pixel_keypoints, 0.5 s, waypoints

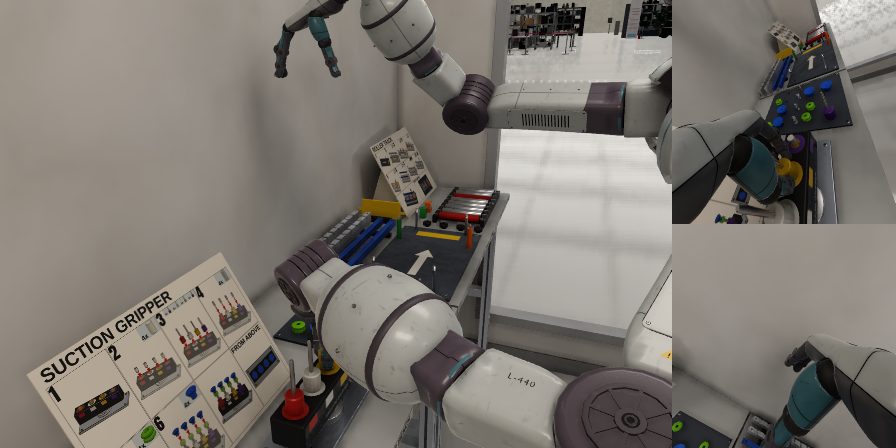R -67 -358 1176, 4 93 37, -91 -12 40, 119, tips 21 -14 152, 30 130 154, 6 130 155. L -18 239 937, 4 93 36, 9 36 -93, 22, tips 22 -38 153, 33 -81 154, 9 -79 154. Base. Camera 670, -4 -93 -36

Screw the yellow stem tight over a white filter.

R467186500497269500445269500 L486605501494701499486680502t500503500i500497500m500497500 B500500500
